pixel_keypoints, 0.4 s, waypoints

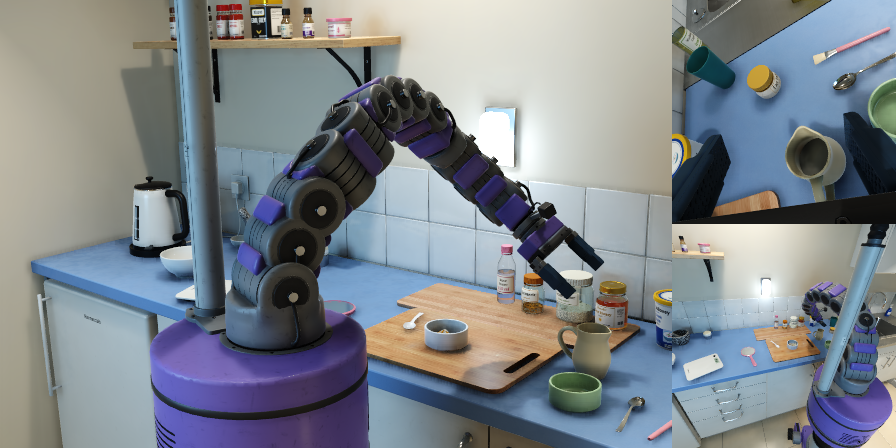R 477 102 1625, 68 69 -24, -69 49 -54, 94. Base. Camera 1613, -3 -97 -24

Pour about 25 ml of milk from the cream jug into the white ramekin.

R700530510756582513731610500
